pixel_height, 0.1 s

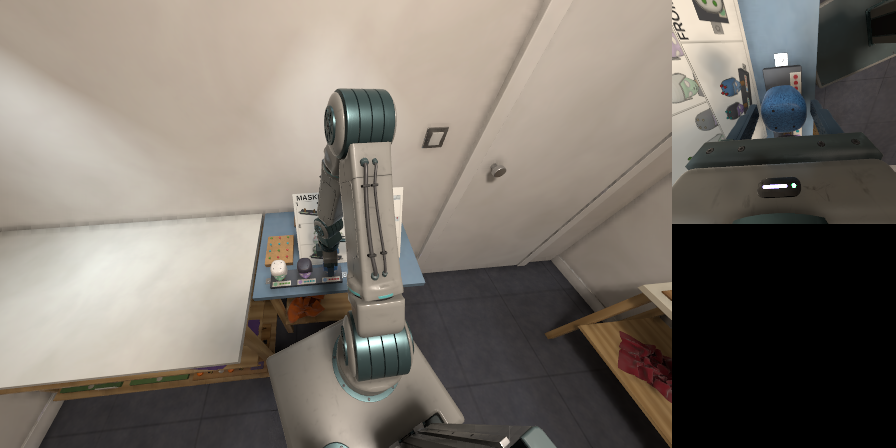R -22 724 436, 0 100 0, 9 0 -100, 75. Camera 816, 0 75 66, 100 0 0

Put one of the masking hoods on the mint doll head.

R329262098
